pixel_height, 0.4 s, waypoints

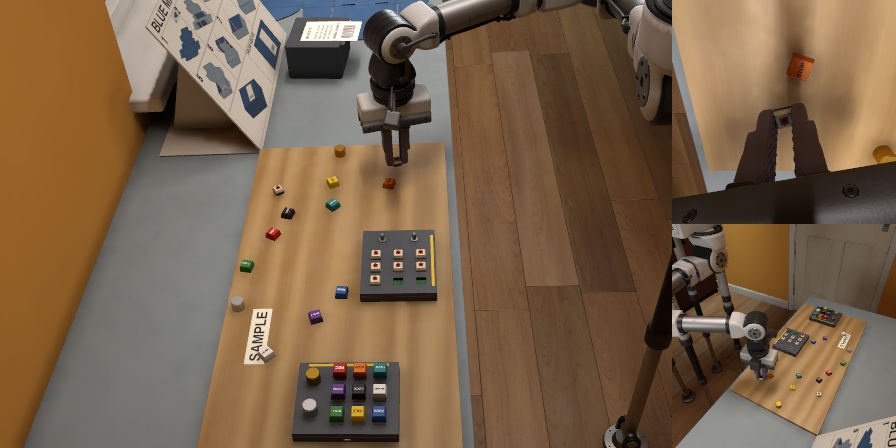R 25 838 1079, 0 100 0, -99 0 -16, 14. Base. Camera 885, -6 67 74, 100 9 0

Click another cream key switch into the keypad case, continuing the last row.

R395203072499515500486 B500500500
